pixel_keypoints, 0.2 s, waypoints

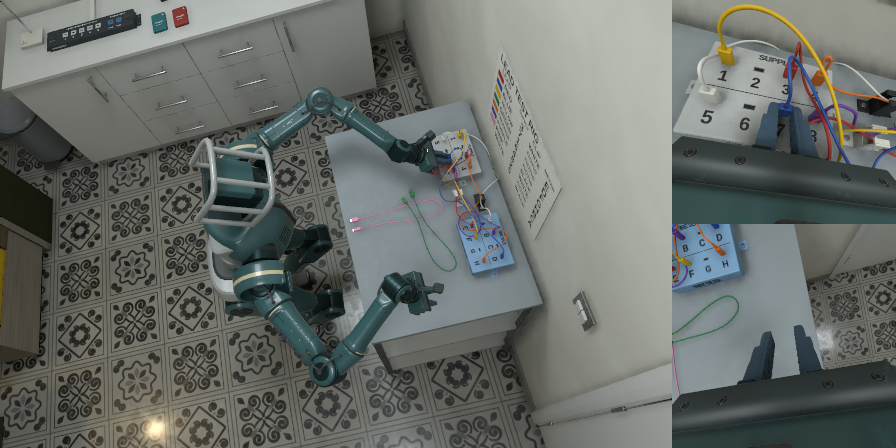R 275 214 1545, 57 24 79, 19 89 -40, 25. L 384 -225 1843, 86 7 51, 19 89 -42, 15. Base. Camera 1699, -16 -38 -91

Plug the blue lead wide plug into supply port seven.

R575600500591597500595619500 L583397505609408507608401504 B500500500
